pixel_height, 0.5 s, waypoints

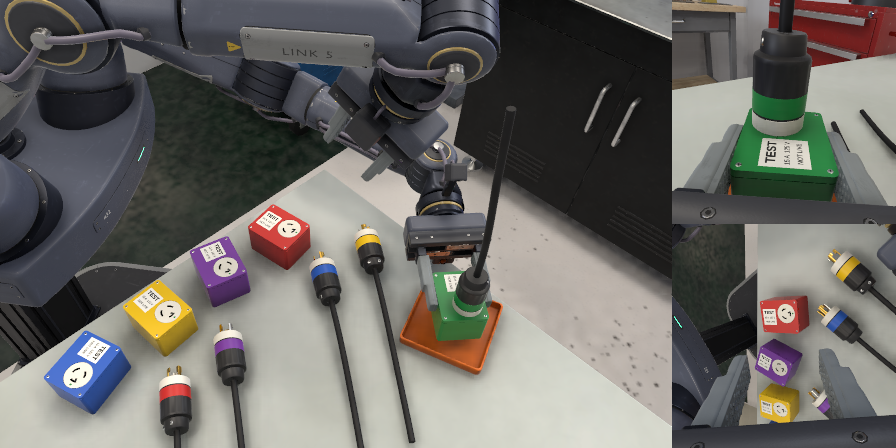R 22 436 482, -33 89 33, 71 46 -54, 52. L 164 624 405, 7 12 -99, -100 1 -7, 60. Camera 696, 0 76 65, 100 -1 0

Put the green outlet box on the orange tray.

R352150260 L457298070500500500490
